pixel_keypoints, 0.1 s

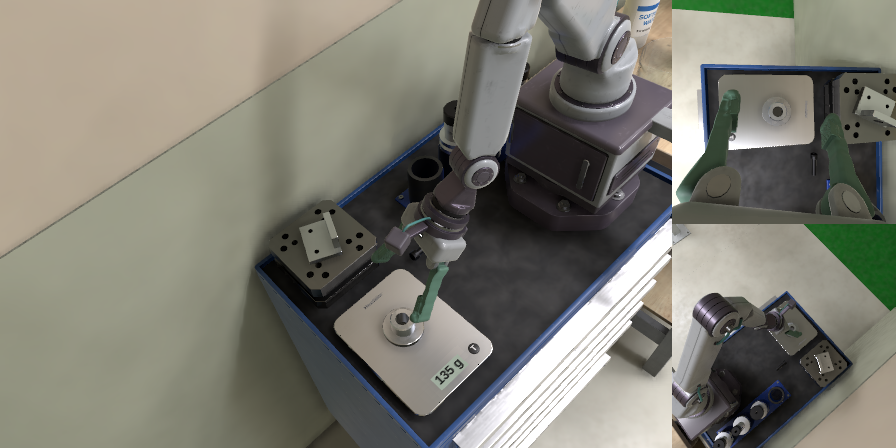R 94 87 776, -34 73 59, -42 -68 60, 100. Camera 833, -16 -60 -78

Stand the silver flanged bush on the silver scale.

done
